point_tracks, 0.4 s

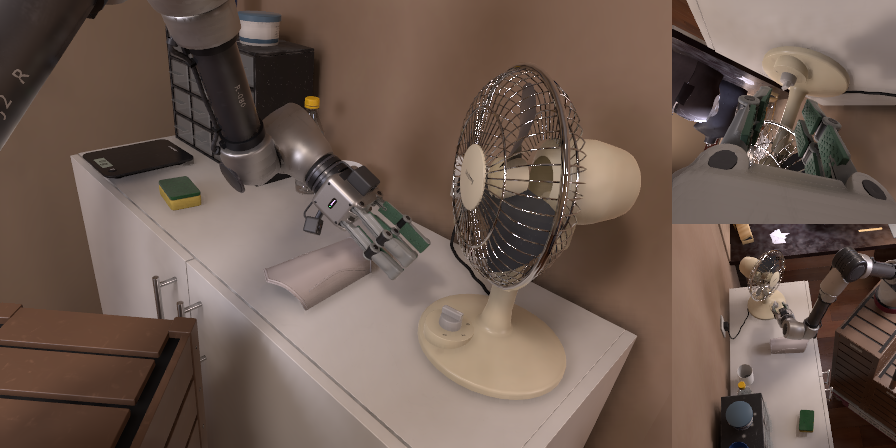R 97 41 698, 69 70 -16, 50 -31 81, 43. Camera 489, 7 -87 -48
0: (344.4, 193.5, 0.717)
1: (393.8, 260.1, 0.673)
2: (411.1, 244.1, 0.724)

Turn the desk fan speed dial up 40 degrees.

0: (331.6, 179.2, 0.722)
1: (370.6, 251.5, 0.656)
2: (404.9, 224.2, 0.750)
